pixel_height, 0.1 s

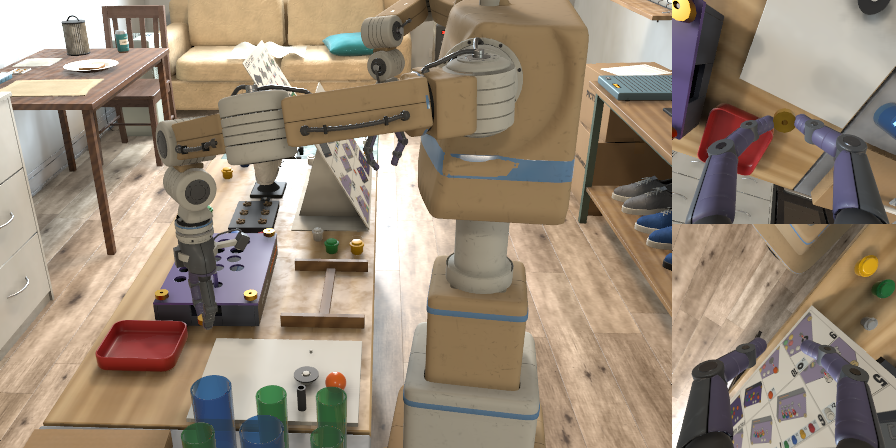R 107 587 1591, 0 100 0, -85 0 -53, 36, tips 0 -27 146, 0 26 147. L -234 639 1006, 0 100 0, 44 0 -90, 19, tips 0 19 146, 0 -17 146. Base. Camera 749, -1 43 90, 100 2 0

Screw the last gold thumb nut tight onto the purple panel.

R384161162500500500499i500500500 L194313114500481500485t500487495i500518493 B500500500
